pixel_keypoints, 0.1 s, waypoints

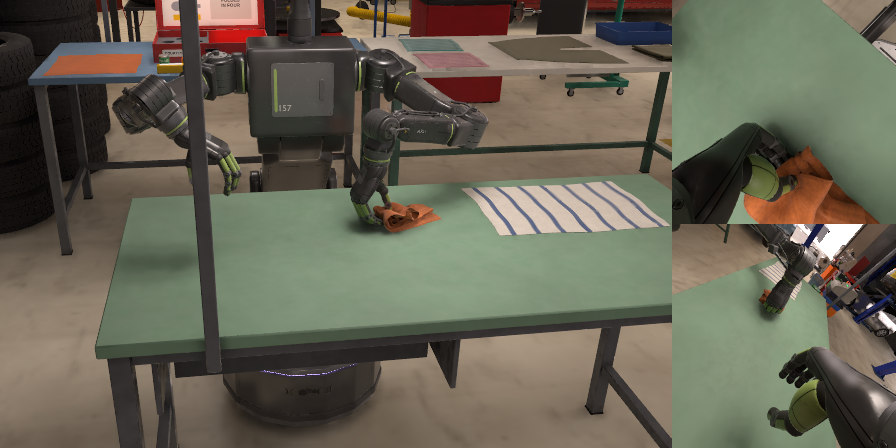R -254 -78 1493, -1 91 42, 100 -3 9, 44, tips 15 17 124, 21 76 125, 4 76 125, -13 77 122, -27 79 109. L 106 -23 1702, 50 73 46, 84 -54 -6, 16, tips 15 -29 125, 21 -61 126, 4 -59 126, -13 -55 122, -28 -59 110. Base. Camera 1529, 1 -90 -43

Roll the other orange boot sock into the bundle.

R373359500360443500394442500t500499500i500501500m500501500r500500500l500500500 L516432501548481501542488501t500495499i500507500m500507500r500508499l501508500 B500500500
